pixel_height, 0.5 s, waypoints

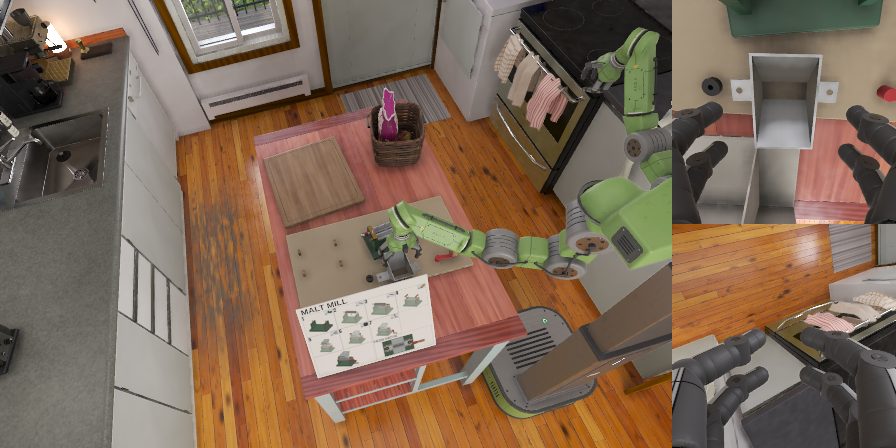R 824 1067 1229, -8 90 43, 0 -43 90, 27, tips 18 -21 146, 18 21 147, -18 21 146, -18 -22 147. L 97 1287 671, 0 100 0, 96 0 27, 99, tips 18 57 146, 18 -57 147, -18 -57 147, -18 57 147. Base. Camera 1439, -8 84 53, 100 10 0

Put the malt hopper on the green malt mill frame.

R589082372 L398265071500500500501t500500500i500500500m500500500r500500500 B500500500
